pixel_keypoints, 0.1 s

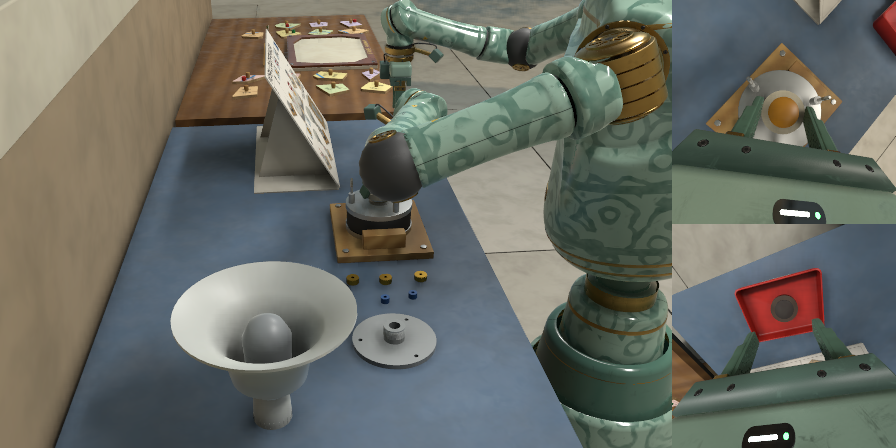R 148 -273 1686, 1 88 48, -1 48 -88, 75. L 83 -71 1365, -29 55 79, 82 -28 49, 56. Base. Camera 688, -1 -88 -47

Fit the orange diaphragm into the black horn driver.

R562253500559318500562338500 L564392504555444503527458505 B500500500
